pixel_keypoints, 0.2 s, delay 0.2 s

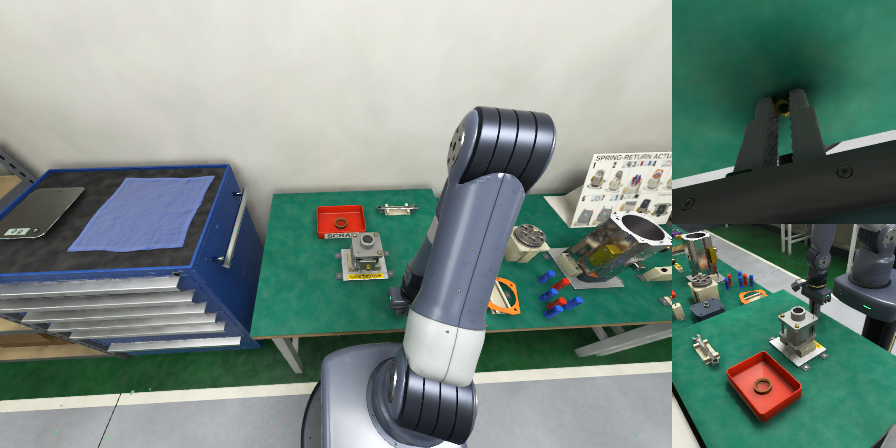R 202 262 746, 0 64 77, 100 -4 3, 13. Base. Head -3 50. Camera 753, 0 -64 -77

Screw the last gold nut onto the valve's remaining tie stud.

R577597473563624475570622477 B500500500 E500500
